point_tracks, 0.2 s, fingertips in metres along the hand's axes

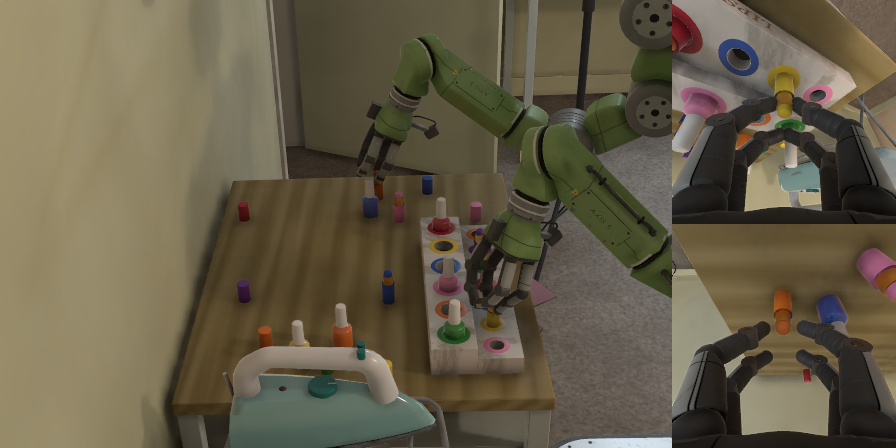R 67 -110 1872, -38 79 49, -3 52 -86, 26, tips 18 -21 146, 18 21 146, -18 21 147, -18 -21 146. L 232 119 1455, -33 89 31, 44 44 -78, 10, tips 18 13 146, 18 -13 146, -18 -5 143, -18 6 143. Base. Camera 946, -5 -85 -52
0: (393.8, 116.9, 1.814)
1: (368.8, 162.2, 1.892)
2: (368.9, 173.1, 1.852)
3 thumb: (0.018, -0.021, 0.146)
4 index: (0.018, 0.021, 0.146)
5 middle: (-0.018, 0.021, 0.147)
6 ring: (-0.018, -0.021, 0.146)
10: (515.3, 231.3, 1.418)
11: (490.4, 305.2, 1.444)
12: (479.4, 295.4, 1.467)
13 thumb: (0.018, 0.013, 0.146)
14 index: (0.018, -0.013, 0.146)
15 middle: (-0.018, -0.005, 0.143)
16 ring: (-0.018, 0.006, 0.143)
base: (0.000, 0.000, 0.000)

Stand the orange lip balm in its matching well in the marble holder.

0: (394.1, 119.6, 1.817)
1: (369.2, 164.7, 1.895)
2: (369.2, 175.7, 1.855)
4 index: (0.018, 0.022, 0.146)
10: (515.0, 235.1, 1.421)
11: (488.3, 307.1, 1.451)
12: (481.0, 300.5, 1.466)
13 thumb: (0.018, -0.003, 0.139)
14 index: (0.018, 0.011, 0.134)
15 middle: (-0.018, 0.010, 0.135)
16 ring: (-0.018, -0.010, 0.135)
